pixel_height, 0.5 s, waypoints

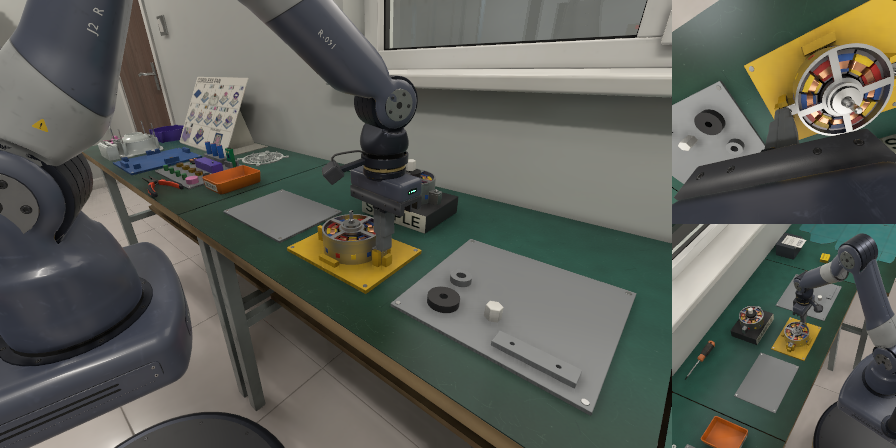R 64 293 502, 0 100 0, -61 0 79, 0. Base. Camera 343, -2 45 89, 100 6 0

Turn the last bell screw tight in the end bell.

R379243048500633500500 B500500500
